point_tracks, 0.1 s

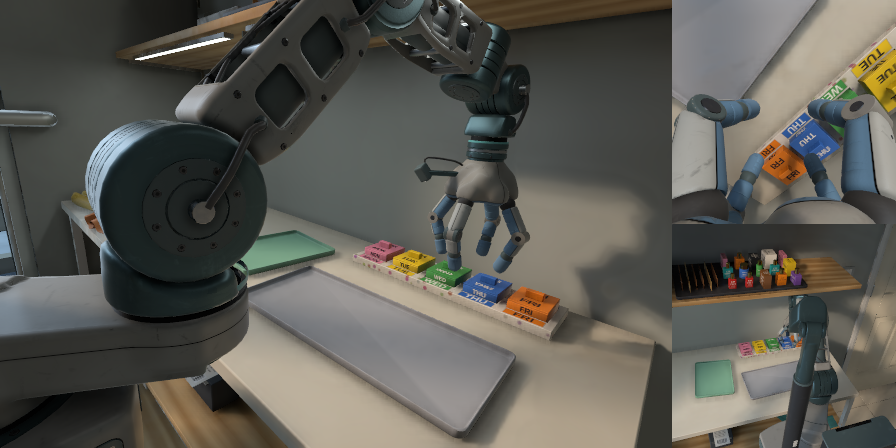R 229 50 601, -5 96 28, 72 -16 68, 81, tips 0 -50 157, 50 0 157, 0 50 157, -50 0 157. Base. Camera 1102, 5 -96 -28
0: (480.4, 182.9, 0.567)
1: (454.6, 259.4, 0.567)
2: (481.8, 246.3, 0.635)
3: (0.000, -0.050, 0.157)
4: (0.050, 0.000, 0.157)
5: (0.000, 0.050, 0.157)
6: (-0.050, 0.000, 0.157)
base: (0.000, 0.000, 0.000)

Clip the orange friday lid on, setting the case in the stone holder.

done
